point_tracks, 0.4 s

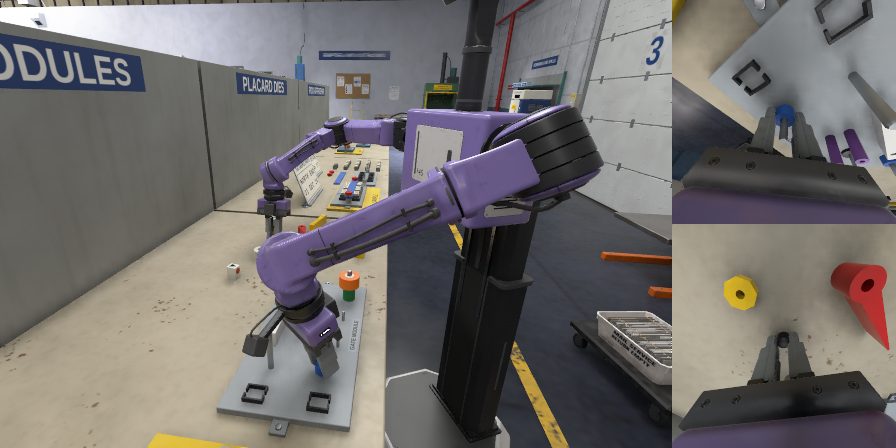R -200 42 1095, -5 98 21, 98 9 -18, 17. L -20 225 560, 22 84 50, -59 -29 75, 26. Base. Camera 1307, 2 -94 -35
0: (273.3, 198.9, 1.070)
1: (267.3, 235.4, 1.098)
2: (278.2, 236.5, 1.091)
10: (303.2, 307.8, 0.500)
11: (314.9, 351.9, 0.577)
12: (330.7, 368.4, 0.543)
base: (0.000, 0.000, 0.000)

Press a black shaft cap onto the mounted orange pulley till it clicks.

0: (273.5, 199.9, 1.071)
1: (269.9, 236.5, 1.098)
2: (276.2, 237.2, 1.094)
10: (302.9, 312.7, 0.503)
11: (316.0, 357.6, 0.577)
12: (328.4, 370.8, 0.550)
